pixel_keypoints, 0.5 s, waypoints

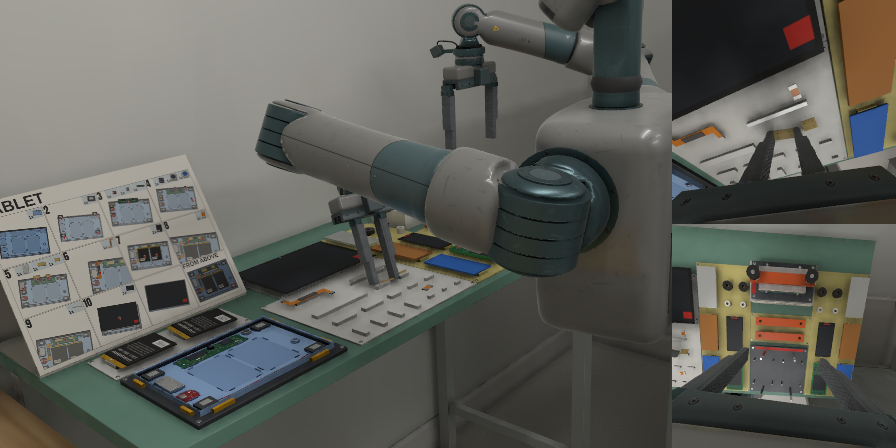R 307 -195 1733, 8 95 29, 76 -25 60, 128. L 91 99 1479, 26 96 -7, 87 -20 46, 35. Base. Camera 548, -8 -95 -29

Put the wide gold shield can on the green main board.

R632292500612380500654362500 L524467488550553488532561491 B500500500
